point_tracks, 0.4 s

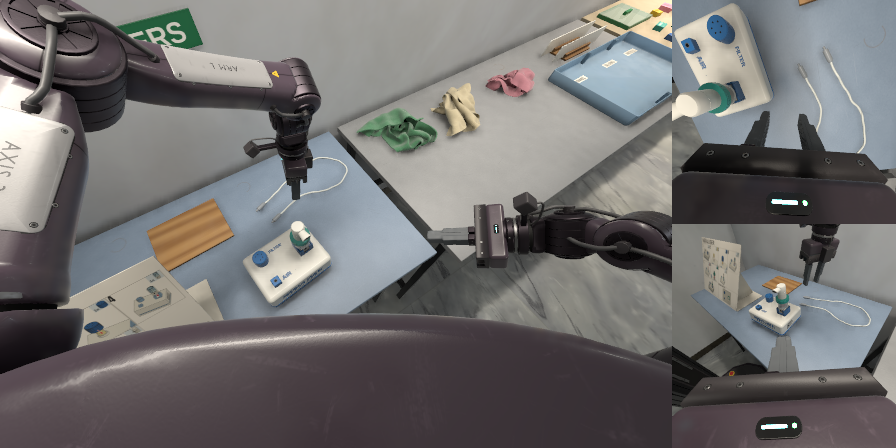R 199 26 523, -87 5 49, 21 -86 47, 0. L -110 -94 681, -10 57 81, -27 -80 53, 40. Base. Camera 1526, 0 -48 -88
0: (503.9, 234.3, 0.465)
1: (433.1, 240.3, 0.518)
2: (433.4, 231.6, 0.528)
10: (291.2, 150.9, 0.583)
11: (291.0, 179.2, 0.697)
12: (295.2, 195.9, 0.664)
base: (0.000, 0.000, 0.000)

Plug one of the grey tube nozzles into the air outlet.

0: (503.8, 234.2, 0.465)
1: (433.0, 240.3, 0.519)
2: (433.4, 231.6, 0.528)
10: (273.9, 163.6, 0.654)
11: (270.2, 189.8, 0.760)
12: (283.0, 202.0, 0.738)
